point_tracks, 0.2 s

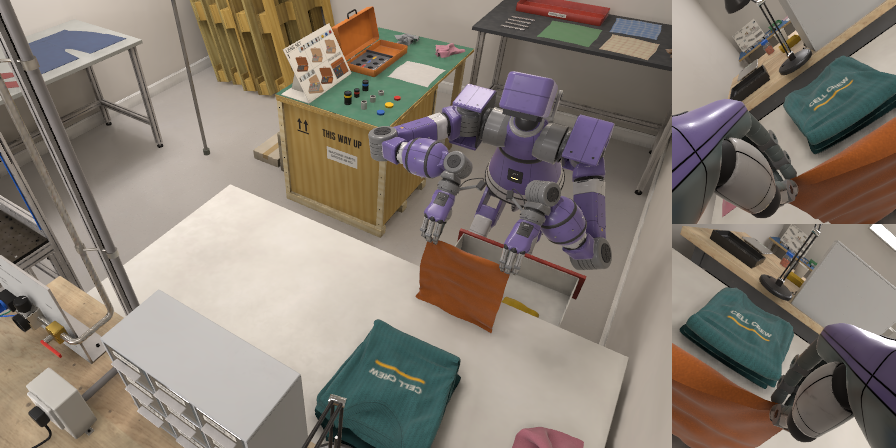R 293 41 1498, -9 84 53, -54 40 -73, 0, tips 16 42 122, 21 57 125, 5 57 124, -12 54 121. L 472 117 1409, -10 84 53, 54 -40 74, 0, tips 16 -43 122, 21 -57 125, 4 -58 124, -13 -55 122. Base. Camera 2067, -2 -75 -67
0: (442.8, 201.7, 1.434)
1: (436.0, 235.5, 1.505)
2: (433.2, 238.4, 1.490)
3: (0.016, 0.042, 0.122)
4: (0.021, 0.057, 0.125)
5: (0.005, 0.057, 0.124)
6: (-0.012, 0.054, 0.121)
10: (517.7, 229.1, 1.346)
11: (506.3, 263.7, 1.417)
12: (504.1, 267.0, 1.402)
13: (0.016, -0.043, 0.122)
14: (0.021, -0.057, 0.125)
15: (0.004, -0.058, 0.124)
16: (-0.013, -0.055, 0.122)
base: (0.000, 0.000, 0.000)

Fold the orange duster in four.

0: (446.2, 193.5, 1.431)
1: (438.4, 228.2, 1.499)
2: (435.7, 230.9, 1.484)
3: (0.016, 0.053, 0.118)
4: (0.020, 0.049, 0.122)
5: (0.004, 0.056, 0.123)
10: (521.1, 220.5, 1.341)
11: (509.2, 256.2, 1.409)
12: (507.1, 259.3, 1.394)
13: (0.016, -0.052, 0.119)
14: (0.020, -0.050, 0.122)
15: (0.004, -0.055, 0.123)
